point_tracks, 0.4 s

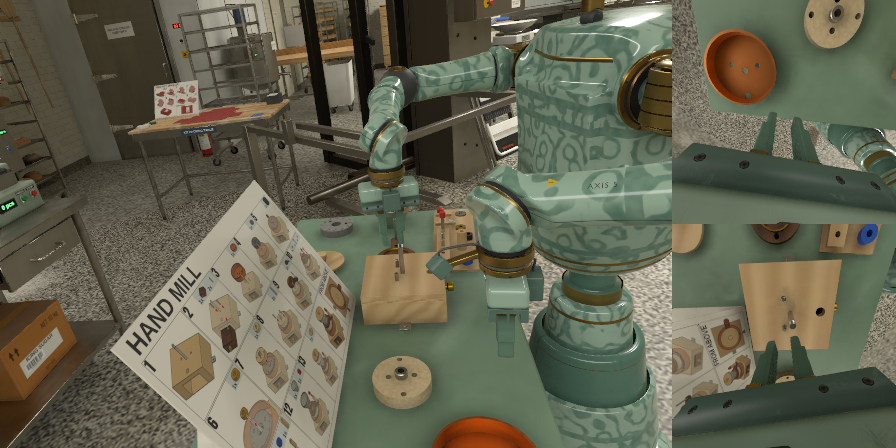R 115 29 941, 13 90 41, 99 -15 0, 20. L 235 162 644, 15 90 41, 24 -44 87, 22. Base. Camera 598, -14 -90 -41
0: (386.4, 181.6, 0.892)
1: (382.0, 238.5, 0.941)
2: (401.3, 235.7, 0.941)
10: (503.8, 265.5, 0.594)
11: (502.8, 330.2, 0.662)
12: (505.1, 349.9, 0.626)
base: (0.000, 0.000, 0.000)

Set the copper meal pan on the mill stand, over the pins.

0: (387.9, 145.6, 0.938)
1: (384.3, 201.8, 0.986)
2: (402.4, 198.4, 0.989)
10: (479.6, 318.4, 0.607)
11: (479.3, 376.6, 0.675)
12: (481.2, 398.5, 0.639)
base: (0.000, 0.000, 0.001)
